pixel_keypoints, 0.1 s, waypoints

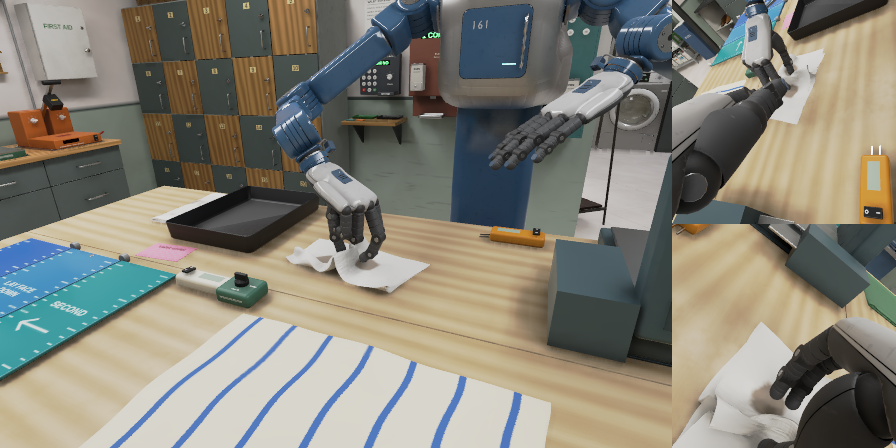R 39 54 899, 3 94 34, 83 17 -54, 44, tips 21 34 176, 34 99 178, 9 99 178, -14 57 94, -30 55 84. L 463 -112 846, 3 93 37, 99 -9 13, 42, tips 79 -148 105, 38 -204 137, 6 -218 145, -25 -205 138, -57 -174 121. Camera 417, -4 -93 -37

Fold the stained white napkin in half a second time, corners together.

R515430493505506491526513495t500500500i500500500m500500500r500500499l500500500 L727332500730419500705422501t500500500i500500500m500501500l500500500
